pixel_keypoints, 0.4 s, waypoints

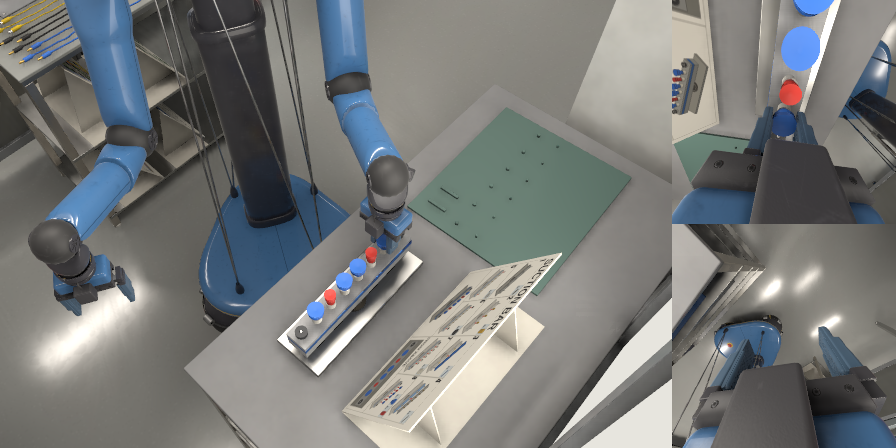R -457 150 1189, 4 54 84, -96 25 -11, 94. L 101 35 1258, 4 54 84, -74 -55 38, 32. Base. Camera 1207, -4 -54 -84

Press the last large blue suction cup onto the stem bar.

R244569500 L549475501534509504562539496 B500500500
